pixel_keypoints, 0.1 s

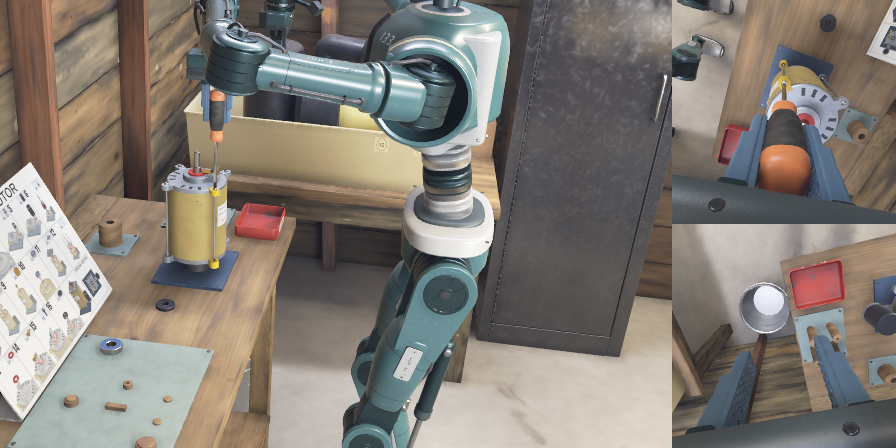R -130 -368 1975, -6 89 45, -10 44 -89, 50. L -228 -209 1666, -8 90 43, -100 -8 -3, 29. Base. Camera 921, 7 -90 -43

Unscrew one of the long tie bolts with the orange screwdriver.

R444178500 L382247500375339498386337503 B500500500
